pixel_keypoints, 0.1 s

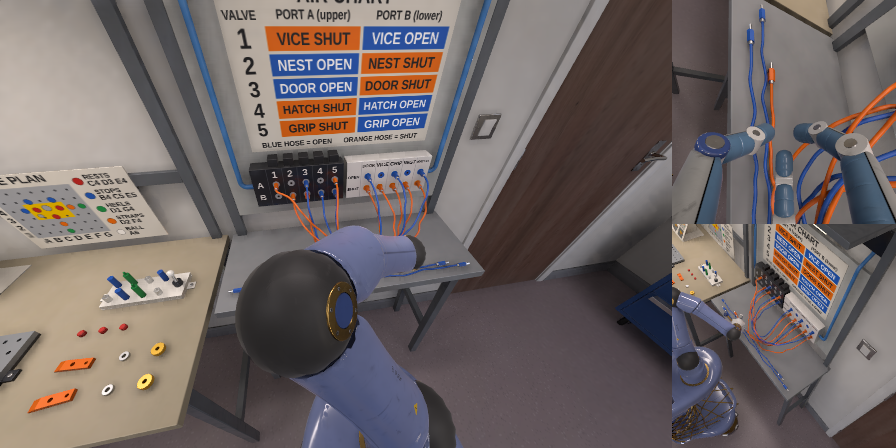R -22 122 637, -67 25 70, 32 -76 57, 23, tips 0 -19 147, 16 10 147, -17 10 147. Base. Head -10 41. Camera 617, 0 -75 -66

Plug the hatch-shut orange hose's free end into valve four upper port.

R502558533474575535477559524i500500500m500500500 B500500500
